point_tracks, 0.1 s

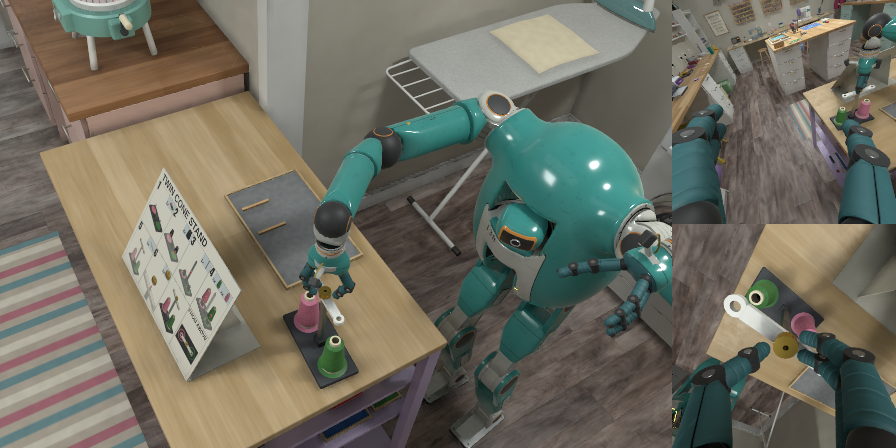R -21 144 1435, -6 65 76, -93 -32 20, 31, tips 0 -24 145, 12 25 147, -12 23 146. L 434 125 1124, -89 45 2, -25 -53 81, 126, tips 0 75 145, 12 -74 147, -12 -74 147. Base. Camera 2207, 7 -66 -75
0: (328.3, 255.2, 1.344)
1: (336.0, 292.7, 1.430)
2: (314.7, 284.9, 1.440)
3: (0.000, -0.024, 0.145)
4: (0.012, 0.025, 0.147)
5: (-0.012, 0.023, 0.146)
10: (651.0, 264.8, 1.122)
11: (565.3, 271.1, 1.184)
12: (613.0, 323.8, 1.065)
13: (0.000, 0.075, 0.145)
14: (0.012, -0.074, 0.147)
15: (-0.012, -0.074, 0.147)
base: (0.000, 0.000, 0.000)

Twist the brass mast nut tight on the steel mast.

0: (327.9, 254.8, 1.344)
1: (337.0, 287.7, 1.438)
2: (313.1, 289.0, 1.432)
3: (0.000, -0.025, 0.146)
5: (-0.012, 0.024, 0.147)
